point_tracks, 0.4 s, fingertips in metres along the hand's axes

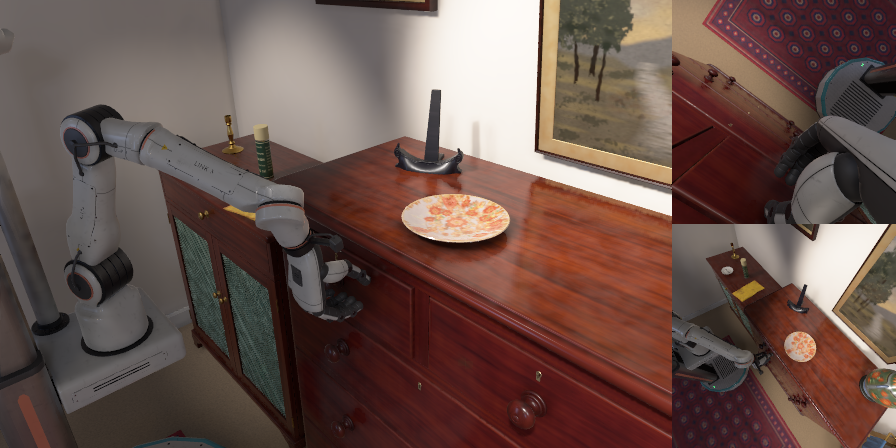R 46 147 1162, 70 17 69, -36 92 14, 34, tips 22 37 177, 30 92 178, 6 92 178, -18 93 173, -39 96 155. Camera 1753, -6 -89 -46
0: (315.3, 287.0, 1.079)
1: (361.1, 280.4, 1.158)
2: (351.9, 303.5, 1.166)
3 thumb: (0.022, 0.037, 0.177)
4 index: (0.030, 0.092, 0.178)
5 middle: (0.006, 0.092, 0.178)
6 ring: (-0.018, 0.093, 0.173)
7 little: (-0.039, 0.096, 0.155)

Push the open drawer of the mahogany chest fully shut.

0: (321.4, 283.6, 1.085)
1: (368.3, 272.6, 1.163)
2: (355.7, 304.6, 1.173)
3 thumb: (0.019, 0.016, 0.179)
